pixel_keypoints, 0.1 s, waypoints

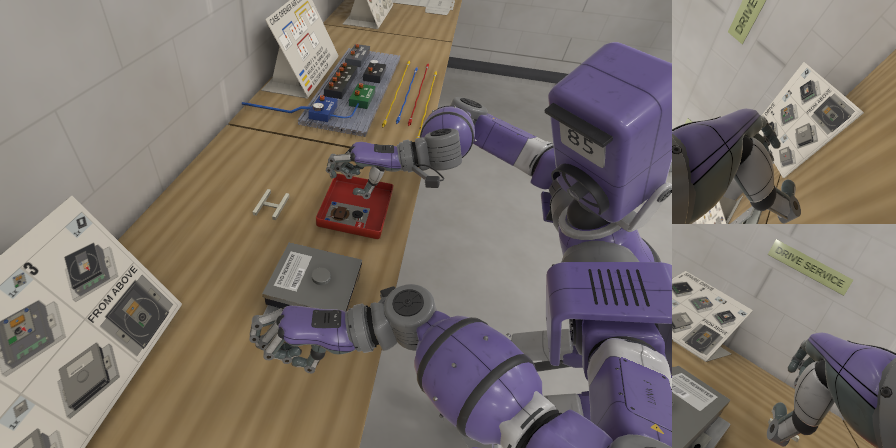R 12 -81 881, -61 58 54, -79 -52 -32, 31, tips 16 16 107, 16 78 107, 6 44 74, -10 40 66. L -93 202 626, -58 70 42, 82 52 26, 32, tips 16 -15 108, 16 -79 109, 6 -44 74, -10 -40 66. Base. Camera 1603, 4 -72 -69

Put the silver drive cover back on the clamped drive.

done
